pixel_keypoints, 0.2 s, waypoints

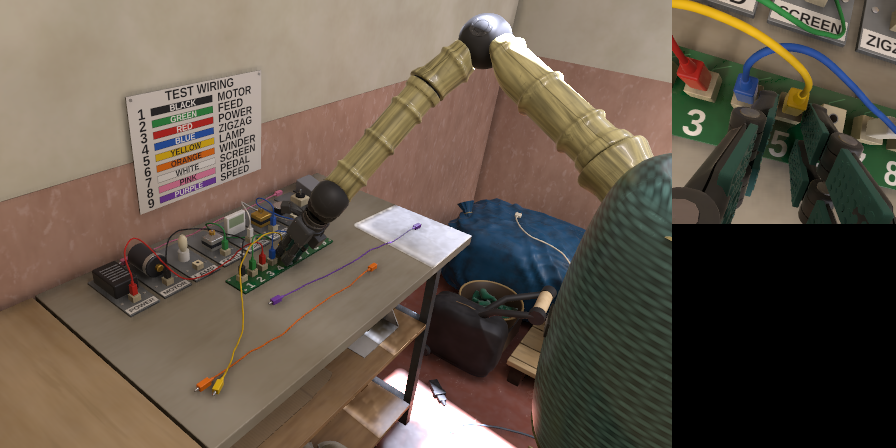R -120 72 1343, -46 55 69, 63 -35 70, 21. Base. Camera 773, 7 -87 -50

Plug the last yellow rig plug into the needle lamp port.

R472501499446545497459534501 B500500500
